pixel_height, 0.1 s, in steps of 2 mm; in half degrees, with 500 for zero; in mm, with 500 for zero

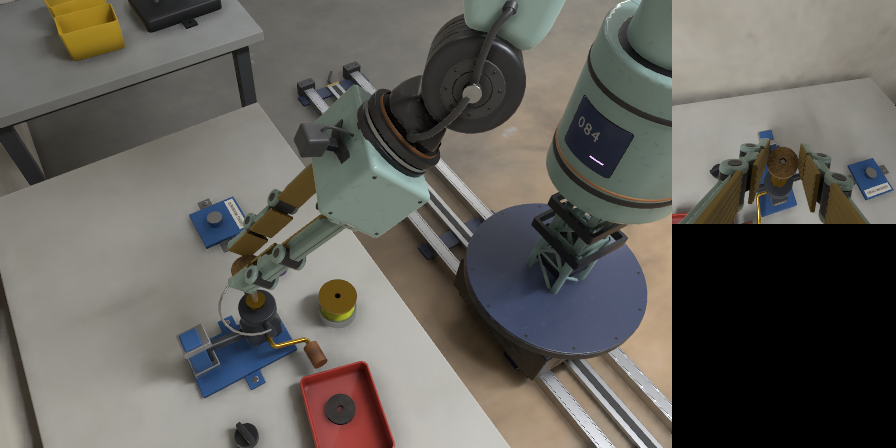R -106 560 366, -66 74 -9, -13 0 99, 40. Camera 1582, 0 80 60, 100 0 0

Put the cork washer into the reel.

R249258511500500500491
